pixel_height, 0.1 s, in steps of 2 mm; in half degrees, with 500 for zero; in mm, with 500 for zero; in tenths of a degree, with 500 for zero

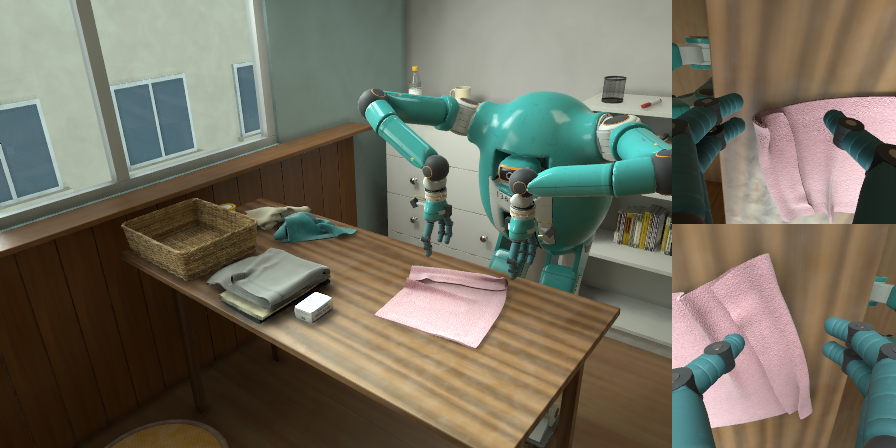R 248 698 1412, 3 100 5, 62 -6 78, 68, tips 0 -43 146, 12 42 147, -12 42 147. L 439 698 1259, 4 100 5, -61 7 -79, 69, tips 0 44 146, 12 -42 147, -12 -42 146. Base. Camera 1557, -2 40 92, 100 6 0

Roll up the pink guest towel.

R438244429494498504501t500500500i500500500m500501500 L514262430495499504501t500500500i500500500m500500500 B500500500
